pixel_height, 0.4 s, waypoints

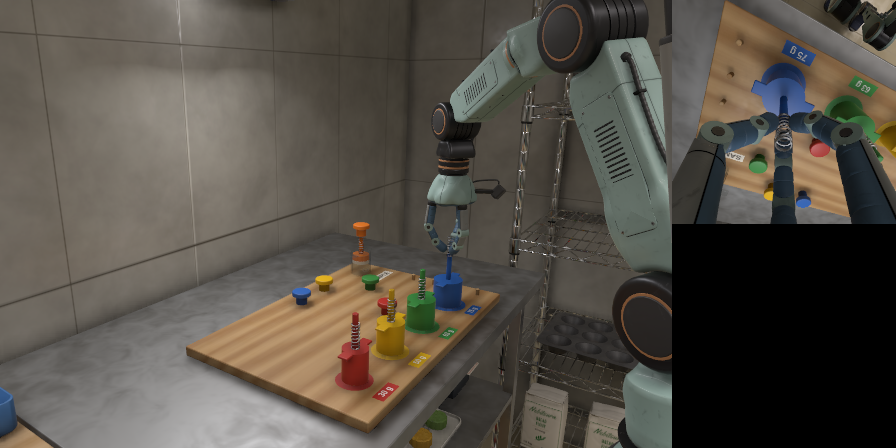R 233 326 1033, 1 100 -1, -64 0 -77, 10, tips 0 -14 146, 12 7 146, -10 5 146. Base. Camera 477, 0 26 97, 100 0 0

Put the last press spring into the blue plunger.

R448252136500500500490t500506498i493494496m506497497 B500500500
